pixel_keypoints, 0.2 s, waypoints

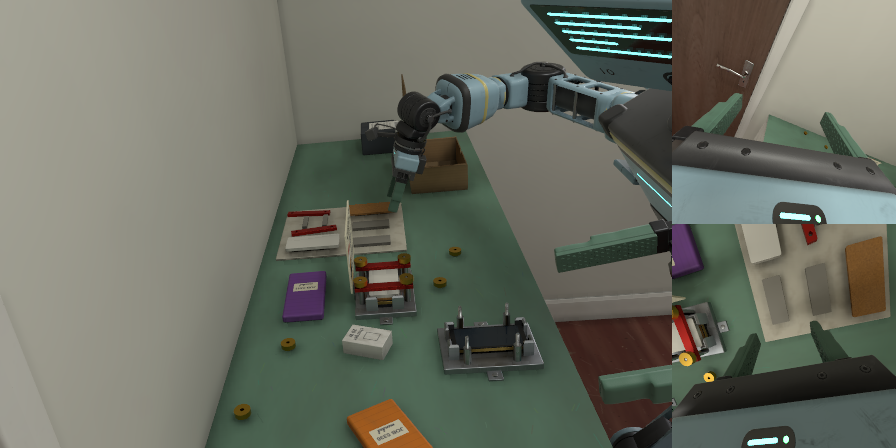R 129 -56 1434, -22 87 43, 5 -43 90, 70. L 186 67 458, -95 22 21, 2 -66 75, 110. Base. Camera 1506, -11 -90 -43

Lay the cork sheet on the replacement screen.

R557378542546460542546437539 L897587500 B500500500
